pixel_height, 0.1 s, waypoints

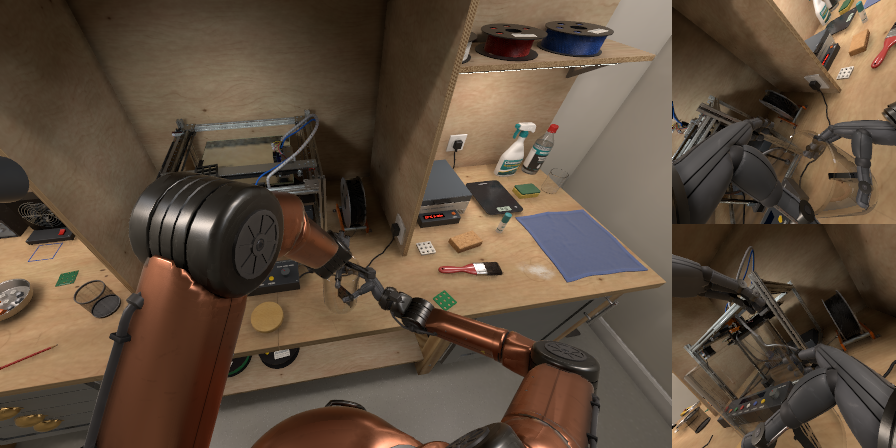R 21 693 448, -100 5 -3, -3 -3 100, 81, tips 13 -19 99, 17 86 105, 3 85 106, -11 85 104. L 14 604 443, 1 100 5, -15 5 -99, 81, tips 12 30 90, 18 -110 90, 3 -110 92, -11 -108 90. Camera 871, 0 72 69, 100 0 0

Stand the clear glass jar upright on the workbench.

R343281175499500499498t500523505i500479503m501485500r501492501 L338263266500500500500t500498502i500502502m500502501r500502502
